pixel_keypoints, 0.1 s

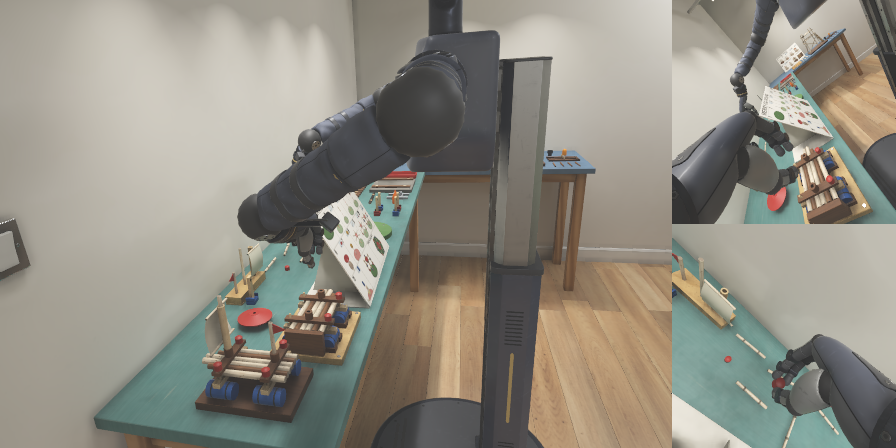R -136 -55 1479, 25 92 31, -96 20 18, 7, tips 14 34 124, 25 56 126, 6 56 125, -10 42 56, -22 42 51. L -46 61 893, 17 73 66, -21 68 -70, 20, tips 15 -29 125, 23 -64 125, 7 -65 125, -10 -40 66, -21 -39 60. Base. Camera 620, -7 -94 -33

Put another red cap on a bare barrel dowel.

R439429463450482465445484464t502509498i498493498m500498499r500499501l500500500 L463477500474555503477536498t500500500m500500500r500500500l501500499
